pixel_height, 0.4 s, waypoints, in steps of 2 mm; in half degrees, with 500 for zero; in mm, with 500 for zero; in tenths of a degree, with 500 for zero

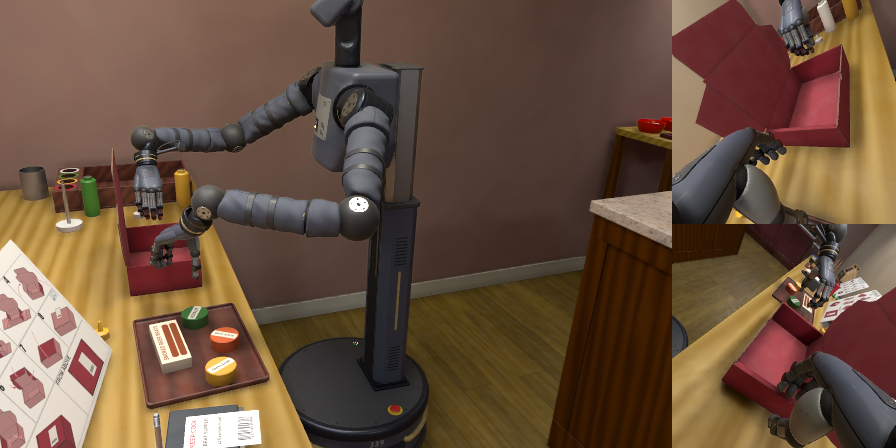R -505 591 1536, 0 100 0, 33 0 -94, 31, tips 15 24 124, 21 70 126, 4 70 125, -13 70 121, -27 72 109. L -348 591 1187, -6 100 3, 85 7 -53, 76, tips 15 -1 125, 21 -92 125, 4 -92 125, -12 -92 122, -28 -93 108. Base. Camera 1480, 1 37 93, 100 -2 0

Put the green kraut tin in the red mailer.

R156212444500500500501t501500500i500500500m500500500r500500500l500500500 L192294427501481500499t500500500i500501500m500500500r500500500l500500500 B500500500
